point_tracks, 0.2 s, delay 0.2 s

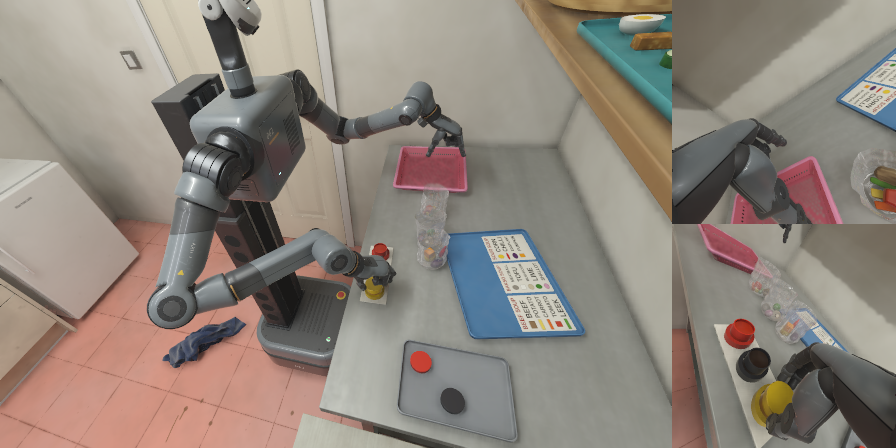R 108 166 863, 13 71 69, 93 -32 16, 44, tips 16 15 123, 26 75 125, 6 75 124, -14 43 56. L 382 -248 1046, 13 71 69, -99 4 15, 69, tips 17 13 122, 29 -101 125, 6 -44 75, -13 -40 66. Base. Camera 780, -13 -71 -69
0: (371.0, 254.1, 0.781)
1: (362.7, 285.1, 0.858)
2: (383.2, 277.2, 0.868)
3: (0.016, 0.015, 0.123)
4: (0.026, 0.075, 0.125)
5: (0.006, 0.075, 0.124)
6: (-0.014, 0.043, 0.056)
10: (450.4, 118.1, 0.963)
11: (432.4, 152.2, 1.052)
12: (459.3, 150.3, 1.039)
13: (0.017, 0.013, 0.122)
14: (0.029, -0.101, 0.125)
15: (0.006, -0.044, 0.075)
16: (-0.013, -0.040, 0.066)
base: (0.000, 0.000, 0.000)

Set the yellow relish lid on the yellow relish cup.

0: (371.1, 254.7, 0.782)
1: (365.3, 284.6, 0.861)
2: (380.9, 278.6, 0.869)
3: (0.017, 0.023, 0.122)
4: (0.026, 0.072, 0.124)
5: (0.006, 0.071, 0.123)
6: (-0.013, 0.043, 0.056)
10: (450.4, 118.2, 0.963)
11: (432.4, 152.2, 1.052)
12: (459.3, 150.3, 1.039)
14: (0.029, -0.105, 0.124)
